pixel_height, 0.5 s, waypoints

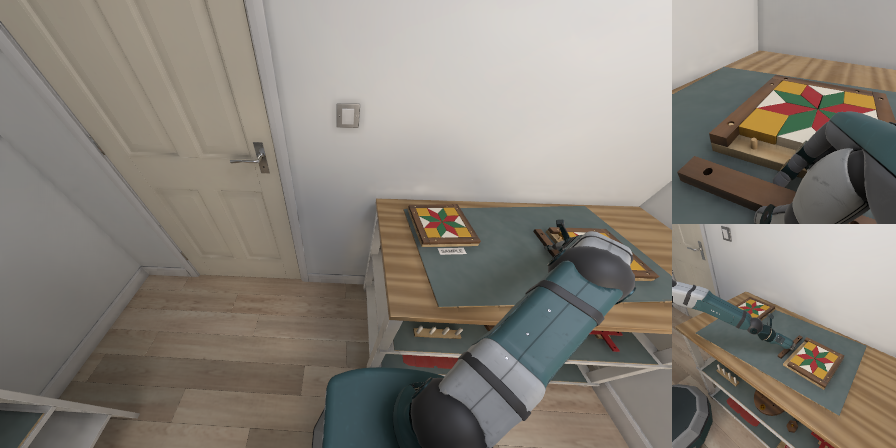R 813 653 526, 3 80 60, 100 0 -5, 11, tips 15 27 125, 15 63 126, 7 44 68. Base. Camera 680, 0 71 71, 100 0 0

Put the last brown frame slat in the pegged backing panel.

R554247027500500500511t500493500i500509500m499500505 B500500499
